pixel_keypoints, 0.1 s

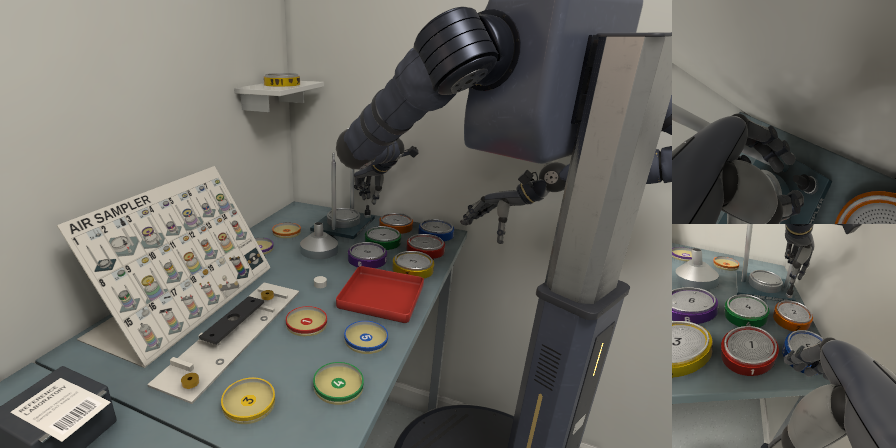R 395 15 1183, -36 90 24, -59 -42 69, 96, tips 15 -12 123, 21 106 124, 4 106 125, -13 107 122, -28 104 102. L 112 -85 1432, -4 90 44, 51 39 -76, 27, tips 15 -26 124, 23 -68 125, 6 -68 125, -10 -40 66, -21 -39 59. Camera 572, -1 -92 -40

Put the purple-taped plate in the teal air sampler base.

R664446500662521500627494500t500500500i500500500m500500500r500500500 L544398471549459460533446483t500524500i500476500m500477500r500500500l500500500
